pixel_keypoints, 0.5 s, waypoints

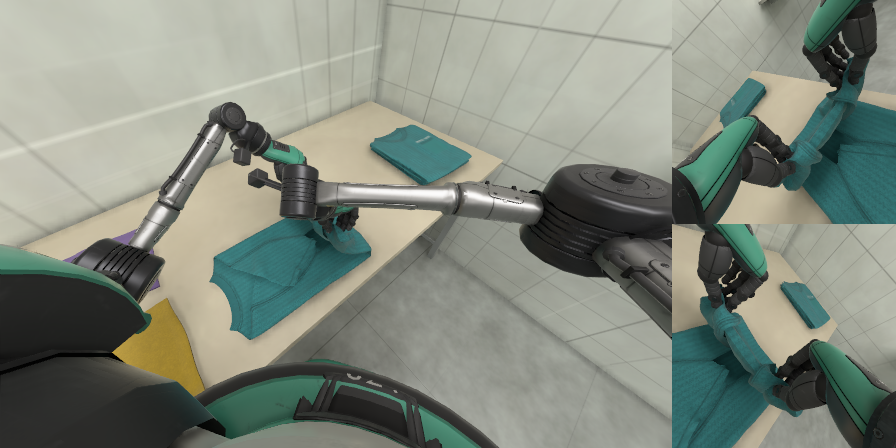R -10 1 521, 2 62 78, 47 -69 54, 2, tips 16 36 125, 23 53 126, 3 52 126, -13 49 123, -28 49 109. L -109 -98 603, 1 63 78, -96 21 -16, 1, tips 15 -35 125, 22 -50 126, 5 -51 126, -13 -47 122, -28 -49 109. Base. Head 14 49. Camera 1378, -1 -62 -78

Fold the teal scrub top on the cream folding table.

R470468477474526484478519478t504536481i496479490m502488494r500499499l500501500 L431407486440465488445463486t504461481i497521490m500510494r500500500l500499500 B500500500
